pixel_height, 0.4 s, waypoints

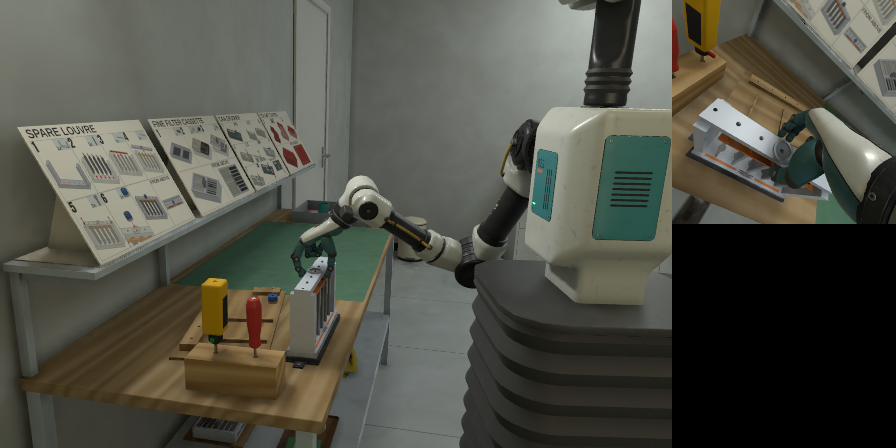R -42 406 1187, -1 100 -1, -98 -1 19, 47, tips 15 16 124, 24 77 126, 6 77 125, -9 40 64, -21 39 59. Base. Camera 580, 1 23 97, 100 -2 0

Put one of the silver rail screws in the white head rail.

R314263194t500499500i500500500m500500500r500500501l500500500 B500500500
